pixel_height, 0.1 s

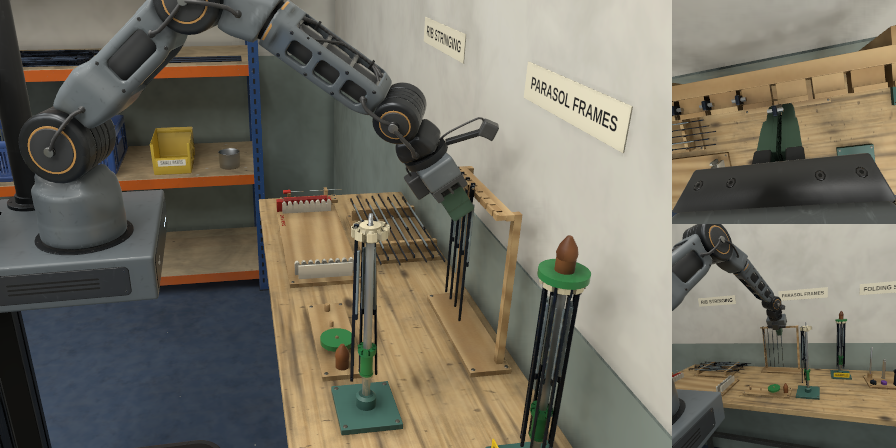R 198 404 969, 55 83 7, 15 -1 -99, 2. Camera 654, 0 41 91, 100 0 0

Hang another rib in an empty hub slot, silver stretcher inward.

R440202261500497500498
